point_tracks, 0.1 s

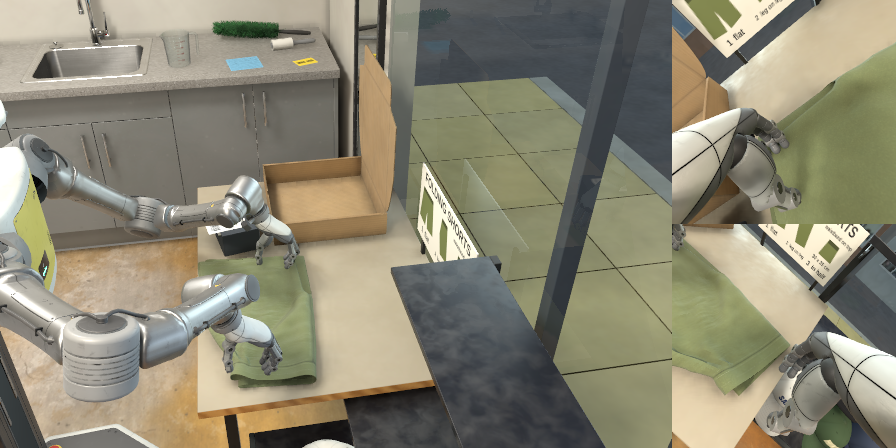R -190 298 1377, -19 84 51, 92 -2 38, 59, tips 12 13 134, 25 89 136, 6 89 135, -11 89 131. L -174 106 1805, -20 83 52, -96 -7 -27, 60, tips 12 -13 134, 25 -88 135, 6 -89 135, -12 -89 132. Base. Camera 1139, 0 -82 -57
0: (253.3, 319.7, 1.316)
1: (227.7, 364.4, 1.362)
2: (264.0, 360.7, 1.392)
3: (0.012, 0.013, 0.134)
4: (0.025, 0.089, 0.136)
5: (0.006, 0.089, 0.135)
6: (-0.011, 0.089, 0.131)
10: (279.7, 225.6, 1.743)
11: (258.6, 260.3, 1.794)
12: (286.9, 261.8, 1.816)
13: (0.012, -0.013, 0.134)
14: (0.025, -0.088, 0.135)
15: (0.006, -0.089, 0.135)
16: (-0.012, -0.089, 0.132)
base: (0.000, 0.000, 0.000)

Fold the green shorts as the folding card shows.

0: (252.9, 319.7, 1.318)
1: (230.0, 364.4, 1.365)
2: (261.7, 360.9, 1.392)
3: (0.013, 0.020, 0.134)
4: (0.025, 0.082, 0.136)
5: (0.007, 0.083, 0.135)
6: (-0.011, 0.082, 0.131)
10: (279.8, 222.6, 1.735)
11: (260.4, 257.6, 1.788)
12: (285.2, 258.9, 1.807)
13: (0.013, -0.019, 0.134)
14: (0.025, -0.081, 0.135)
15: (0.006, -0.083, 0.135)
16: (-0.012, -0.082, 0.132)
